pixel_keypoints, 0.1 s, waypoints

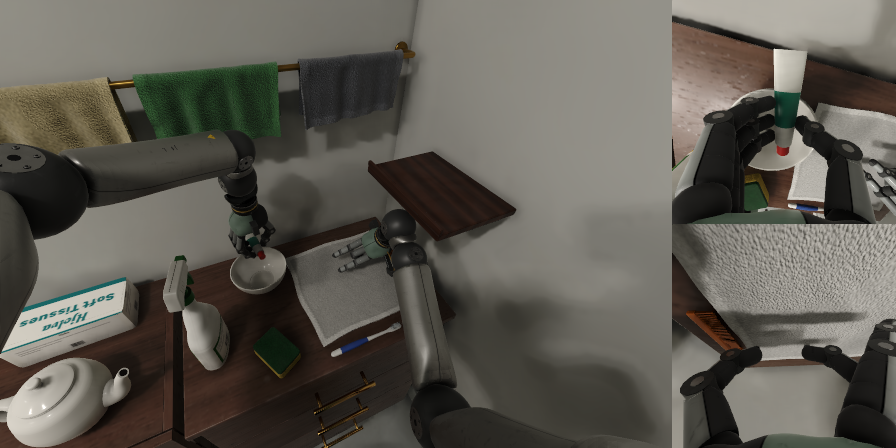R 97 85 833, -19 35 92, -91 28 -29, 41, tips 0 -33 131, 23 100 131, 0 26 130, -23 100 131. L -220 57 751, -6 66 75, 84 -37 39, 21, tips 0 21 145, 23 -18 146, 0 -18 146, -23 -16 147. Base. Head -8 42. Camera 657, 0 -74 -67

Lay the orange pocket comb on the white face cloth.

R548520512544532513524543510t500501499i500502497m500503501r500502497 L411485501424526496415532504t500495499i500501500m500502500r500503499 B500500500
